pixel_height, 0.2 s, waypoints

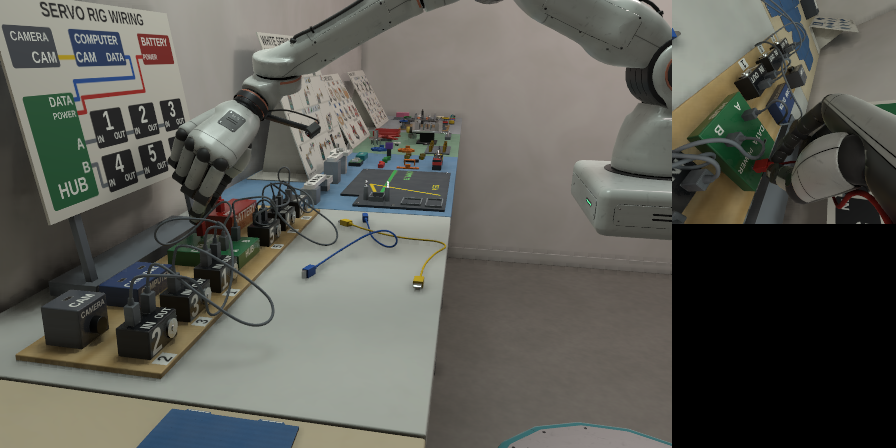R -240 260 981, -48 87 7, -21 -4 -98, 0, tips 30 62 174, 31 82 176, 8 53 98, -14 52 85, -30 52 79. Base. Camera 344, 0 28 96, 100 -1 0

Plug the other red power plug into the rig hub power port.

R196216070500499500500t501501500i498486496m500499501r500499501l502499501 B500500500
